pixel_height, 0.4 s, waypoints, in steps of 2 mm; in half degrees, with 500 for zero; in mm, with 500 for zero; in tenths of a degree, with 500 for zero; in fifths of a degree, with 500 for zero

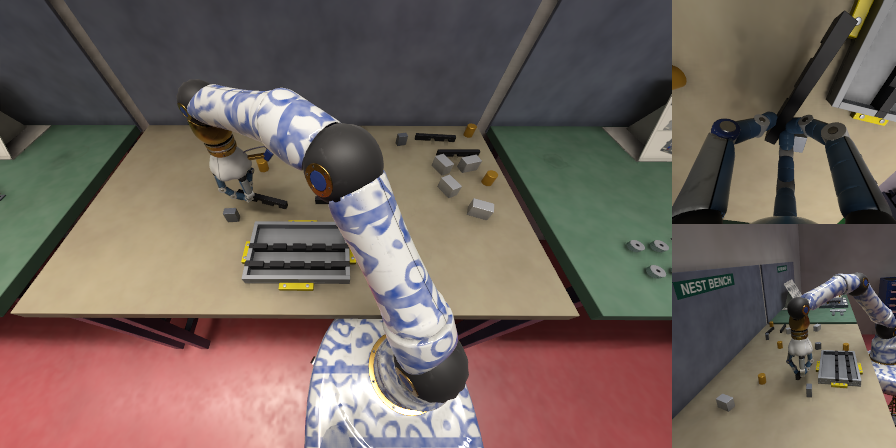R -239 491 437, 1 100 2, -28 2 -96, 8, tips 0 -17 146, 6 7 143, -6 7 143. Base. Head 0 55. Camera 1416, 0 82 57, 100 0 0

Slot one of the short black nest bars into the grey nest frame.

R252205469501572497492t500524486i495482492m504482493 E499500
